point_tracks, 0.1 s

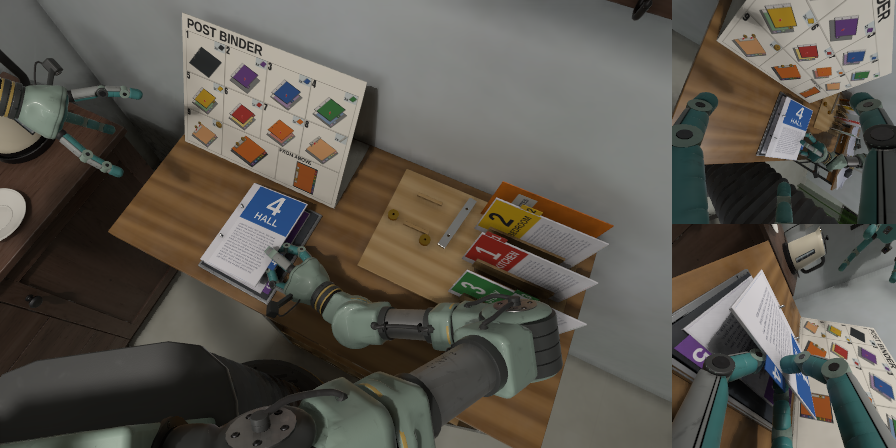R -134 60 854, -71 -48 51, 39 -88 -28, 11, tips 0 -18 146, 2 2 140, -18 6 146. L -406 -173 774, 71 16 68, 56 -72 -41, 142, tips 0 82 147, 71 -41 147, -71 -41 147. Base. Camera 866, -3 -40 -92
0: (309.6, 284.2, 0.792)
1: (267.3, 258.4, 0.858)
2: (272.4, 245.4, 0.849)
3: (0.000, -0.018, 0.146)
4: (0.002, 0.002, 0.140)
5: (-0.018, 0.006, 0.146)
10: (40.9, 107.9, 0.692)
11: (133.2, 93.5, 0.741)
12: (103.7, 164.3, 0.807)
13: (0.000, 0.082, 0.147)
14: (0.071, -0.041, 0.147)
15: (-0.071, -0.041, 0.147)
base: (0.000, 0.000, 0.000)

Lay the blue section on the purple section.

0: (310.8, 283.4, 0.781)
1: (266.8, 256.0, 0.843)
2: (272.2, 243.4, 0.834)
3: (0.000, -0.017, 0.146)
4: (-0.006, -0.003, 0.133)
5: (-0.014, 0.009, 0.146)
10: (40.8, 107.9, 0.692)
11: (133.1, 93.5, 0.741)
12: (103.5, 164.4, 0.807)
